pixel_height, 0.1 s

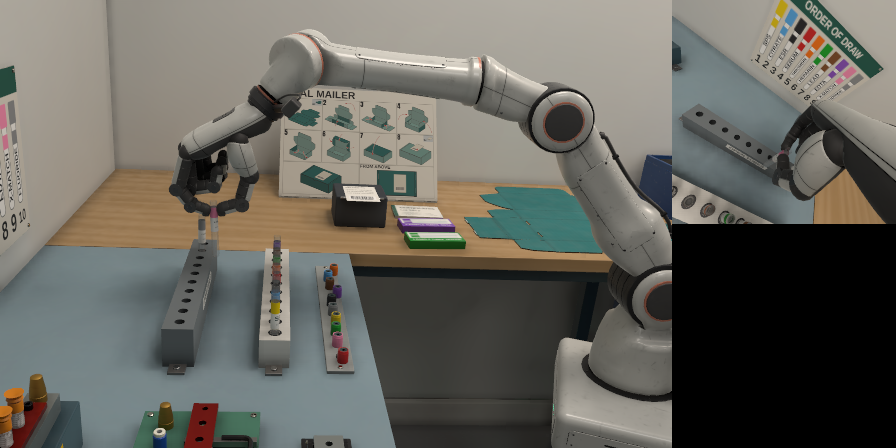R -182 361 1037, -1 100 1, -100 -1 -7, 0, tips 24 51 154, 26 79 156, 9 62 96, -14 57 86, -30 56 77. Camera 514, 2 33 94, 100 -6 0

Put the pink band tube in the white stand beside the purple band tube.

R235214145501500491500t501507498i501493497m500500496r500501496l500501497
